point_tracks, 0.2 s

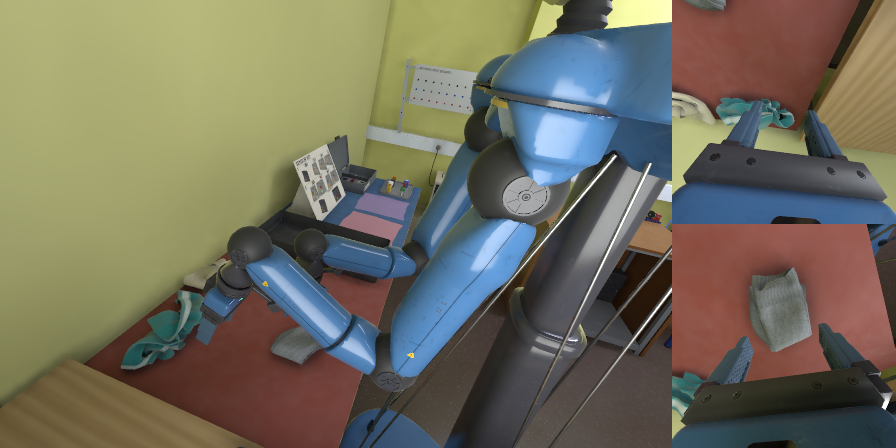R -85 245 848, -13 88 45, 74 39 -55, 93. L -247 206 689, -45 74 50, -32 39 -86, 60. Base. Camera 704, 14 -88 -45
0: (305.7, 282.0, 0.794)
1: (286.5, 308.5, 0.879)
2: (317.0, 333.1, 0.817)
10: (231.5, 285.8, 0.629)
11: (201.5, 337.1, 0.654)
12: (226.1, 311.8, 0.723)
base: (0.000, 0.000, 0.000)

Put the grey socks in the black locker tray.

0: (305.6, 285.2, 0.800)
1: (286.2, 311.4, 0.884)
2: (317.1, 335.6, 0.823)
10: (231.7, 285.7, 0.629)
11: (201.6, 337.0, 0.654)
12: (226.2, 311.7, 0.723)
